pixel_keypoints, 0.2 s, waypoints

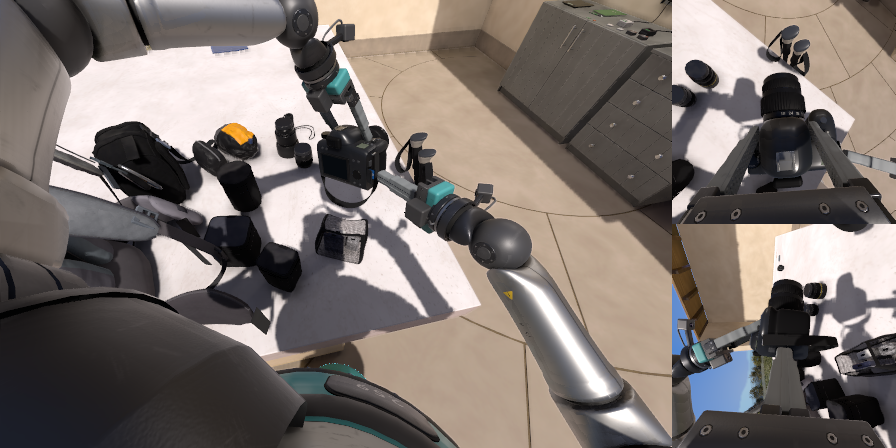R 95 -91 474, -52 -52 68, 9 76 65, 0. L 33 -197 523, 40 38 83, 78 34 -53, 72. Camera 651, 0 -57 -82

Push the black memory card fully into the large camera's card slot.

R593475490549423499549436499 L489290493530365498500357489
